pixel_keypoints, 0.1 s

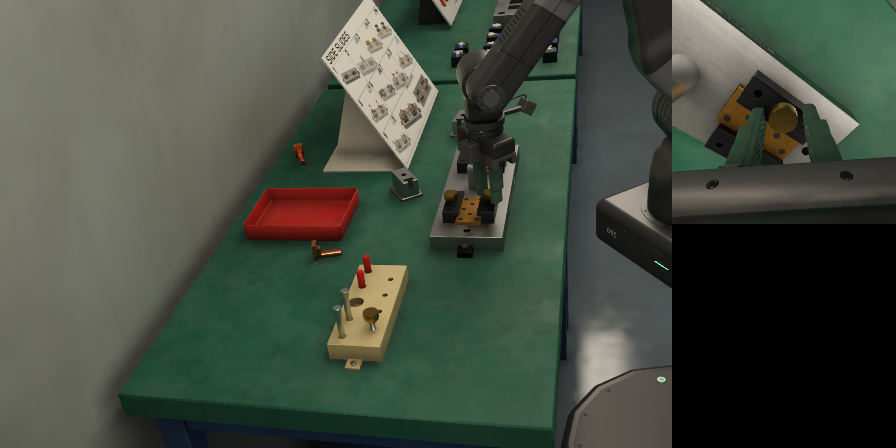R 278 -58 1511, 15 85 51, 46 39 -80, 33. Base. Camera 830, -15 -85 -51

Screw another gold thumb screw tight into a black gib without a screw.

R647361500638447495665454504
